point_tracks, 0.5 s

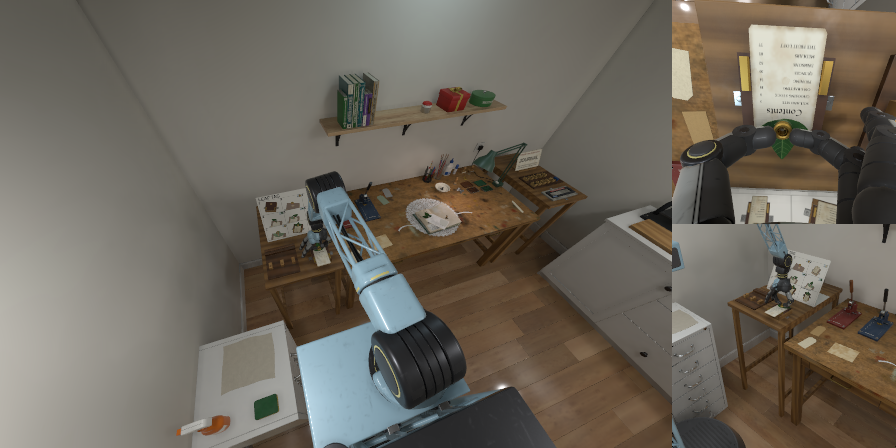R -107 147 1391, 1 67 75, -95 23 -20, 15, tips 0 -22 158, 30 106 171, 0 17 160, -30 106 171. Base. Camera 2042, 0 -66 -75
0: (316.5, 234.6, 1.302)
1: (320.6, 246.0, 1.395)
2: (315.0, 247.4, 1.388)
3: (0.000, -0.022, 0.158)
4: (0.030, 0.106, 0.171)
5: (0.000, 0.017, 0.160)
6: (-0.030, 0.106, 0.171)
base: (0.000, 0.000, 0.000)

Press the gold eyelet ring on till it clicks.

0: (316.5, 234.7, 1.302)
1: (321.3, 245.9, 1.396)
2: (314.3, 247.7, 1.387)
3: (0.000, -0.028, 0.158)
4: (0.030, 0.108, 0.170)
5: (0.000, 0.023, 0.160)
6: (-0.030, 0.108, 0.170)
